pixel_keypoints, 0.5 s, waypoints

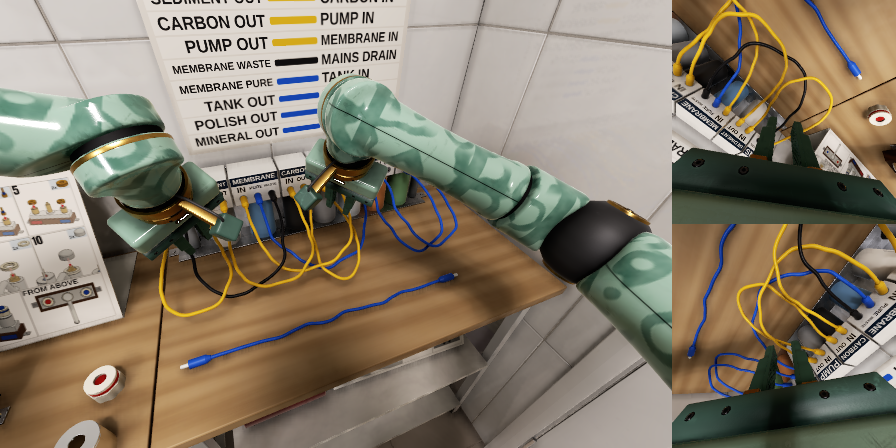R 6 -36 512, -8 41 91, -90 -42 11, 21. L -209 22 429, -14 41 90, -61 68 -41, 21. Base. Head -5 39. Camera 491, 0 -78 -63

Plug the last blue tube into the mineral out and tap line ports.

R510407499 L328462499 B454510406 E499501
